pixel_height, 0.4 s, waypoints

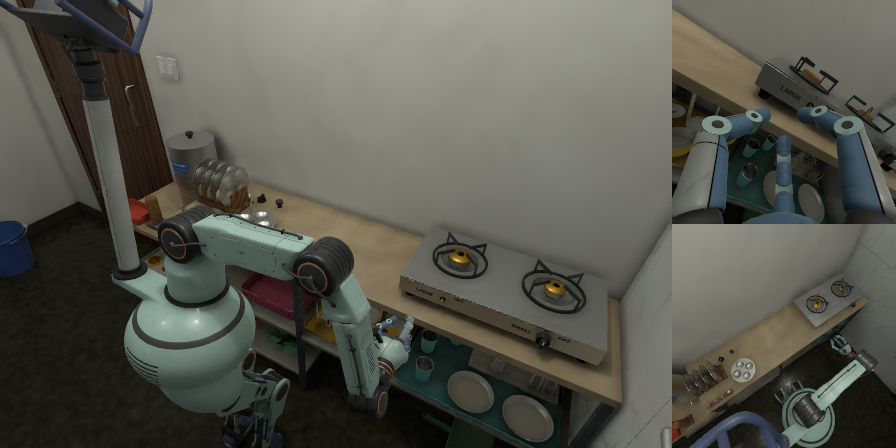R 196 858 723, 45 1 89, 89 -4 -45, 35, tips 0 -26 147, 22 13 146, -22 13 147. Base. Camera 917, 1 58 81, 100 -1 0

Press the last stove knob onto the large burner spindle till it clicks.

R402323060500500500501t500499500i500500500m500500500 B500524500
